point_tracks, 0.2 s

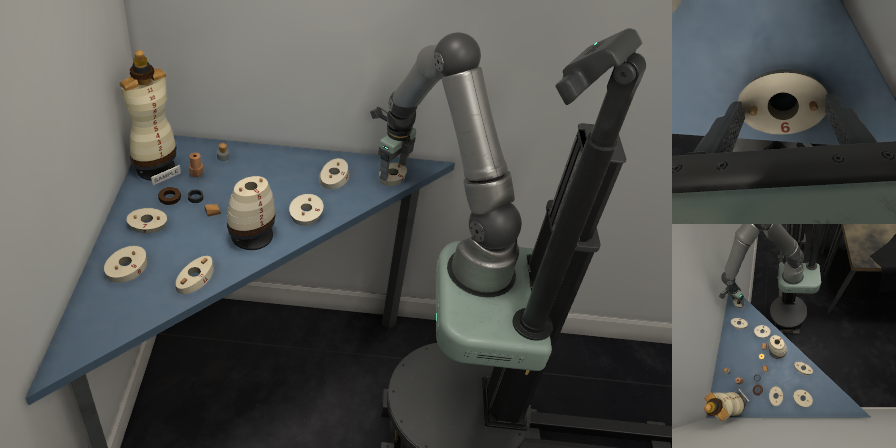R 164 -158 2107, -6 72 69, 64 -51 58, 81. Base. Camera 1364, 6 -72 -69
0: (397.7, 133.4, 2.024)
1: (382.0, 175.8, 2.077)
2: (403.2, 159.2, 2.136)
base: (0.000, 0.000, 0.000)

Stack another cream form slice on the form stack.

0: (397.6, 133.8, 2.024)
1: (382.6, 175.6, 2.080)
2: (402.5, 160.0, 2.135)
